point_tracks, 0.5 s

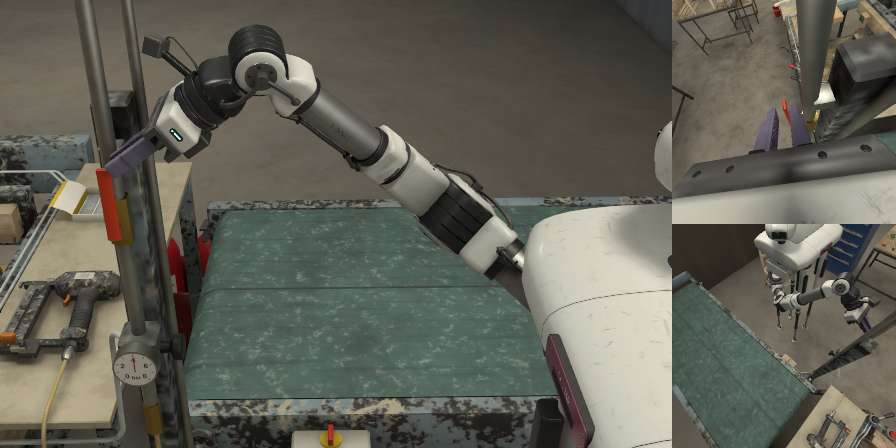R -271 -78 1021, -81 51 30, -1 -52 85, 17. Camera 1117, -1 -86 -52
0: (190.8, 108.1, 0.986)
1: (115.5, 167.8, 1.006)
2: (121.8, 154.5, 1.037)

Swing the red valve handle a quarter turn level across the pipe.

0: (170.7, 122.5, 0.994)
1: (96.7, 180.6, 1.016)
2: (102.9, 168.1, 1.045)
